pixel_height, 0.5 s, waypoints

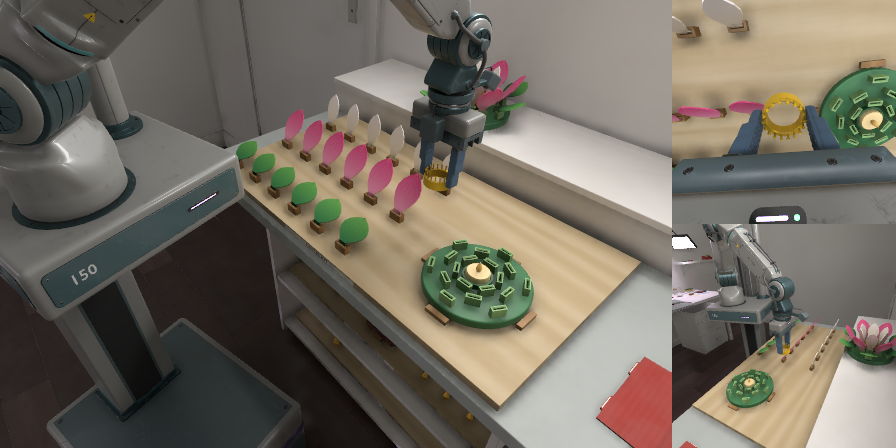R 168 418 645, -1 100 -2, 62 -1 -78, 48. Base. Camera 549, -1 63 77, 100 2 0

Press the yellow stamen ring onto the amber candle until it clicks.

R479234110500498500490 B500500500
